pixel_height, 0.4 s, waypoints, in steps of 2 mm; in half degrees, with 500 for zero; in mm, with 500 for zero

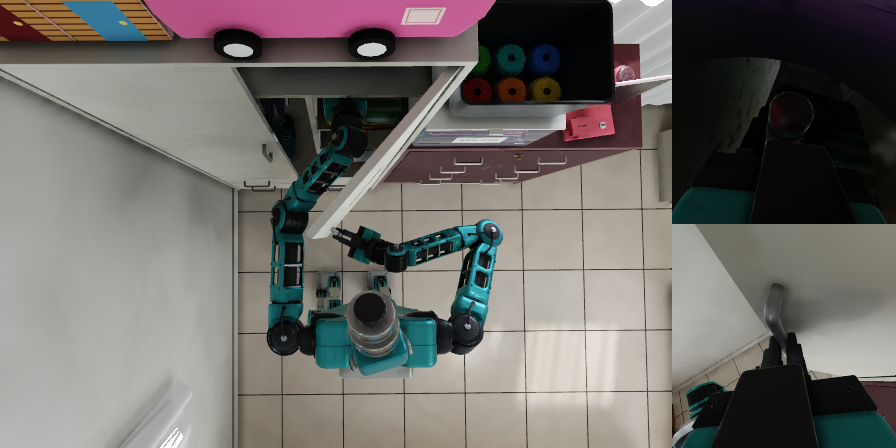R 15 1231 5, -72 61 31, 40 0 92, 12. L 12 968 393, -11 42 90, 99 1 12, 43. Camera 2290, 0 100 3, 100 0 0

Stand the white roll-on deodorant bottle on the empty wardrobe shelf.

R338234530500500500489 L339072663500503499495
